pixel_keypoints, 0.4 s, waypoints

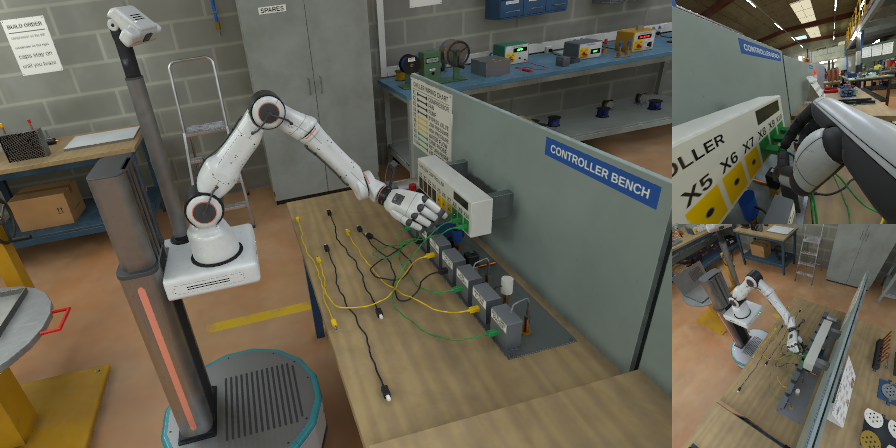R 349 -14 1476, 86 48 21, 18 9 -98, 0, tips 24 51 155, 26 78 157, 9 61 98, -14 57 88, -30 56 79. Base. Camera 912, -11 -88 -47

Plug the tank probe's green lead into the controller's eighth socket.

R580463501609488501611489501t503521489i504480487m500500493r499501494l500501496 B500500500
